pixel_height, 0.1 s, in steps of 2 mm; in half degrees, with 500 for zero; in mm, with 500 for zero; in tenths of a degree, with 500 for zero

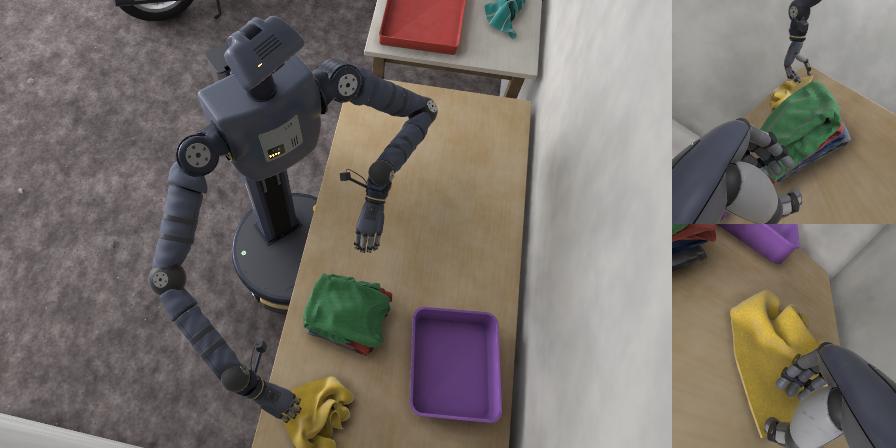R -181 1574 232, 4 100 -2, 92 -4 -39, 32, tips 15 23 124, 21 70 125, 4 70 125, -13 71 121, -28 73 109. L 43 1455 673, -7 97 -24, 26 25 93, 24, tips 15 -27 124, 21 -67 126, 4 -66 125, -13 -67 122, -27 -69 109. Base. Camera 2382, -2 89 45, 100 2 0

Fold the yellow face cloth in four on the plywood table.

R285400401500500500499t500500500i500500500m500499500r500500500l500500500 L361241464t500501500i499500500m500500500r500500500l500500500 B500500500
